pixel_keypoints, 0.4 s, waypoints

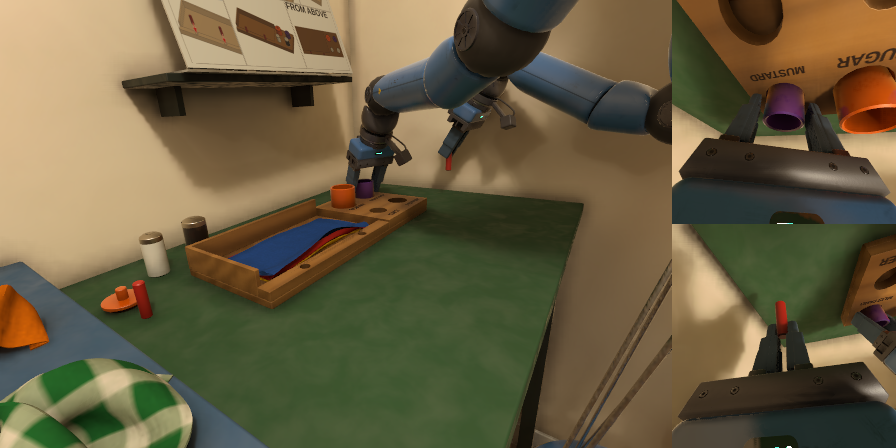R 273 -179 871, -33 71 62, -67 28 -68, 13. L 64 -88 847, -14 74 66, -88 20 -42, 58. Base. Camera 249, -6 -94 -33

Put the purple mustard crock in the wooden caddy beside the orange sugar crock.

R638323500611388497607391503 L537363486 B500500500
